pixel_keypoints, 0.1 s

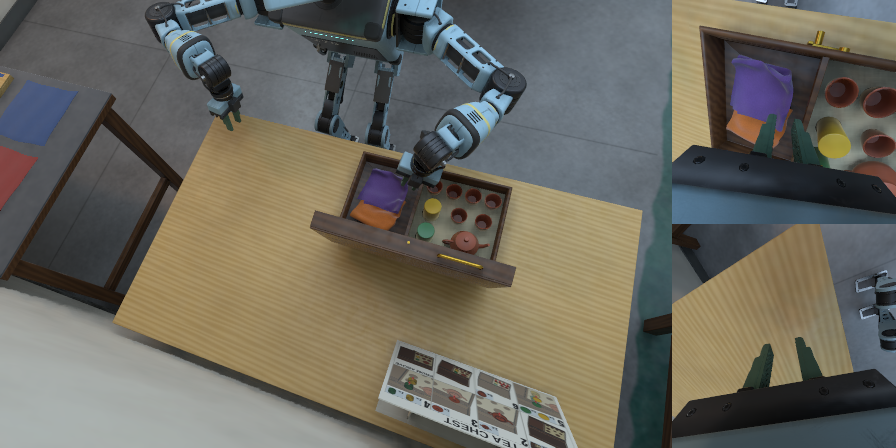R -337 -332 1385, 5 51 86, 50 -76 42, 32. L 212 -115 1211, -10 29 95, 93 38 -2, 22. Base. Camera 1222, -11 -35 -93

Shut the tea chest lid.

R387306500 L584409480582443479567434483 B500500500
